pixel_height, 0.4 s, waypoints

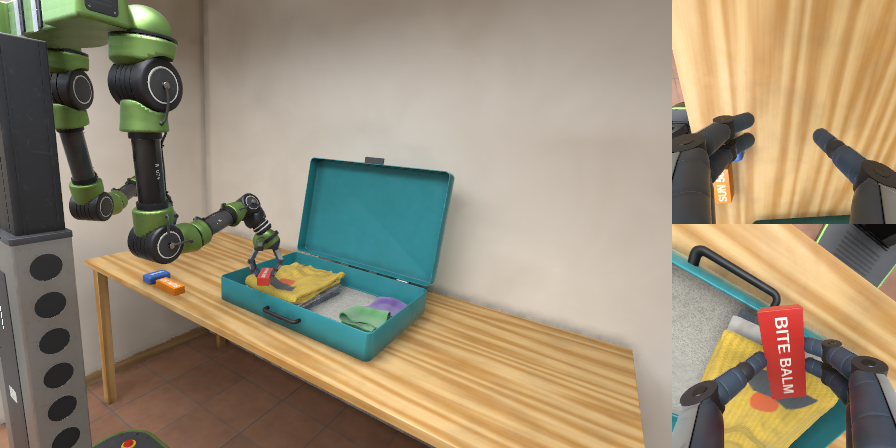R -214 472 1240, 0 100 1, -100 0 -1, 34, tips 0 -25 145, 12 26 146, -12 27 146. L -750 456 1680, 5 100 7, 59 -9 80, 60, tips 0 39 145, 12 -38 146, -12 -38 146. Base. Camera 636, 1 23 97, 100 -6 0

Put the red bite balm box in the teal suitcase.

R309285138499563499485t500514496i500488497m500488497 L164227181500500500501t500500500i500500500m500500500
